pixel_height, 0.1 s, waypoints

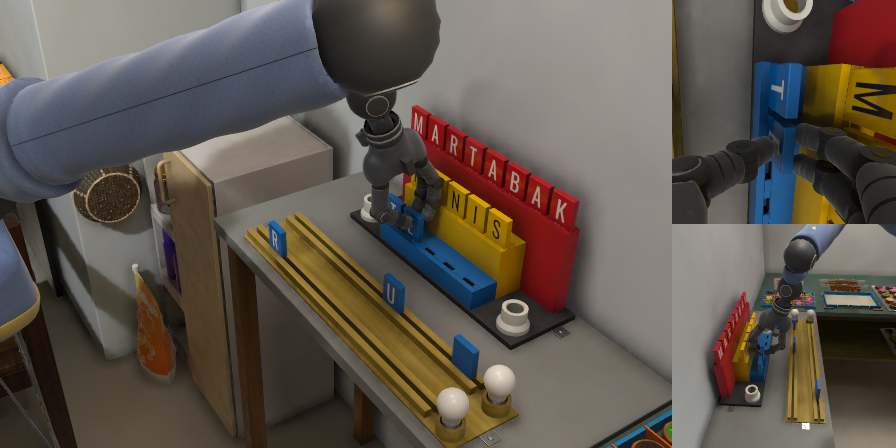R 132 746 1184, 30 93 20, 78 -36 51, 15, tips 0 -20 175, 15 18 179, -15 18 179. Camera 841, 0 54 84, 100 0 0

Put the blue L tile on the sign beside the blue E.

R413206115500500500504t500500500i500502500m500503499
